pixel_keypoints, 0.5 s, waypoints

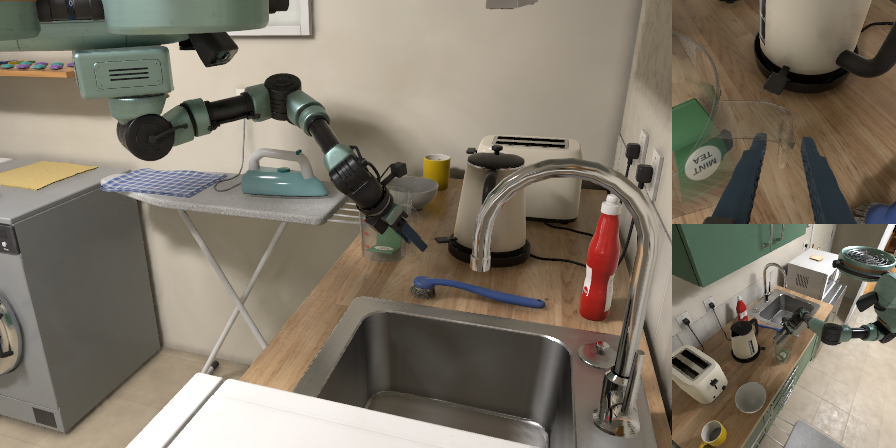R 166 37 1184, 58 52 63, 54 34 -77, 34. Camera 1447, -2 -93 -37

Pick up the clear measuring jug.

R555460500569514496585528496
